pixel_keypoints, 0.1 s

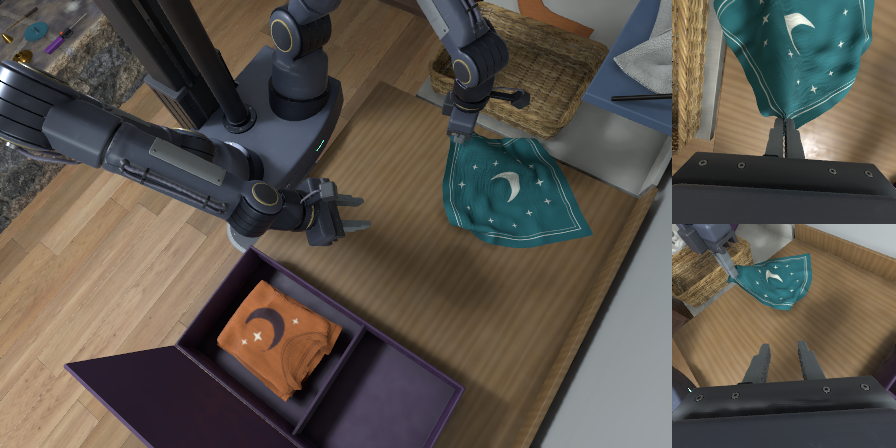R 44 -20 797, 76 1 65, 26 91 -31, 36. L 265 -188 905, 12 37 92, -37 88 -30, 2. Base. Camera 944, -13 -37 -92

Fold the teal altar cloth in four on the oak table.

R469482506515463504524502504 L632299457621365461625348463
